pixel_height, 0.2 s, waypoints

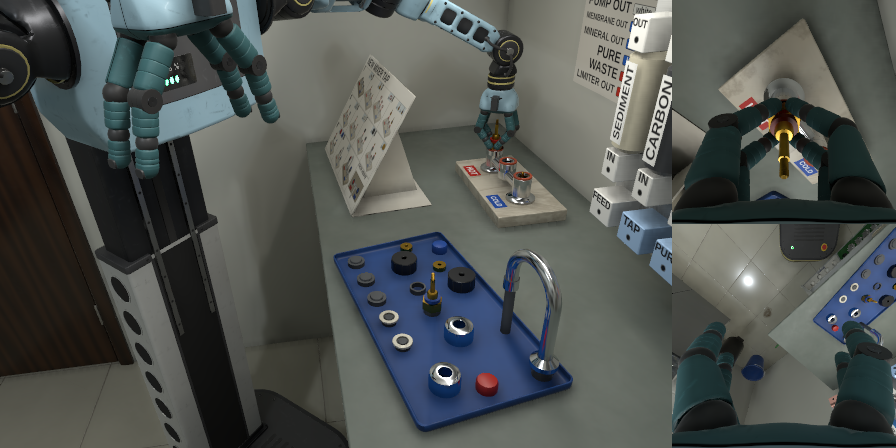R -126 141 411, 0 100 0, 61 0 79, 112, tips 19 -66 131, 19 66 131, -19 66 131, -19 -66 131. L 351 485 1160, 0 100 0, 87 0 -49, 2, tips 19 9 129, 19 -10 130, -19 -8 130, -19 9 129. Base. Camera 586, -4 51 86, 100 7 0

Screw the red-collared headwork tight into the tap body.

R199127445 L495140102500502500498t499494498i501514494m501512495r501488495 B500500500
